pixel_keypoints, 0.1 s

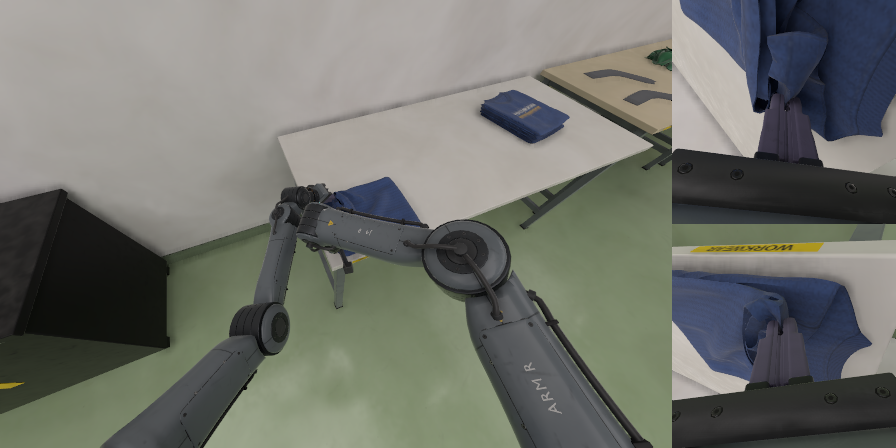R 50 55 749, 33 12 94, -81 54 22, 3. L -22 -102 852, 47 -12 87, -66 60 45, 3. Base. Head 6 57. Camera 1517, 0 -54 -84

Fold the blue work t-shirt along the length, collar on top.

R497525512514523506511526505 L474463508491462503493459508 B500500500 E499500
